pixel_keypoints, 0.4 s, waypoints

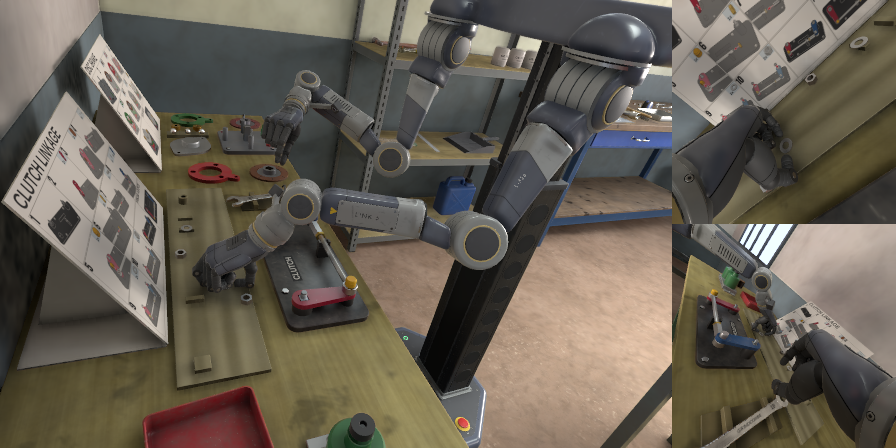R -134 -159 997, -25 97 6, -15 2 -99, 14, tips 15 26 124, 16 67 125, 7 44 74, -10 40 66, -21 39 59. L -210 122 774, -20 84 50, 96 5 29, 18, tips 17 -23 105, 17 -70 108, 6 -43 74, -10 -40 66, -21 -39 60. Base. Camera 527, 15 -85 -51

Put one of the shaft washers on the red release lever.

R456329500446403504441400496t500500500i500500500m500500500r500500500l500500500 L393518501397596500380597502t501496501i500505500m500500500r499500500l500500500 B500500500
